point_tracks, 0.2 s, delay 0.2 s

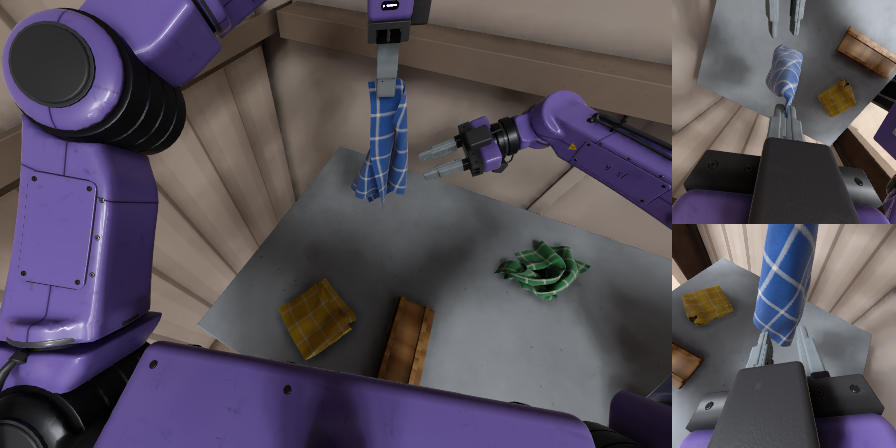R 194 -125 508, -86 26 44, -13 -95 30, 34. L 78 -215 373, 11 57 82, -17 82 -55, 2. Base. Head 9 56. Camera 601, 0 -56 -83
0: (491.2, 141.1, 0.455)
1: (429.5, 175.3, 0.500)
2: (423.3, 153.3, 0.516)
10: (391.7, -23.5, 0.274)
11: (384.7, 88.6, 0.367)
12: (385.4, 81.4, 0.379)
base: (0.000, 0.000, 0.000)
head: (0.151, 0.978)

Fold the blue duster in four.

0: (478.6, 162.5, 0.488)
1: (418.3, 183.0, 0.512)
2: (415.4, 163.8, 0.537)
10: (400.1, -35.4, 0.268)
11: (384.9, 81.8, 0.361)
12: (385.0, 74.4, 0.374)
head: (0.151, 0.976)
